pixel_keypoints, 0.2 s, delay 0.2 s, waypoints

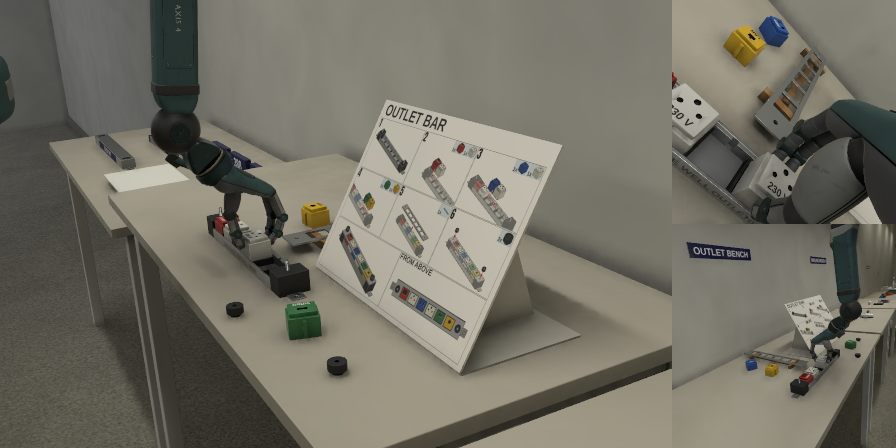R -136 24 1335, 9 95 29, 90 -20 39, 34, tips 16 20 125, 24 69 125, 6 69 126. Base. Camera 1343, -6 -94 -32

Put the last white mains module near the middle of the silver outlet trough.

R411417503408522505430515501t502532490i498485496m500485495 B500500500
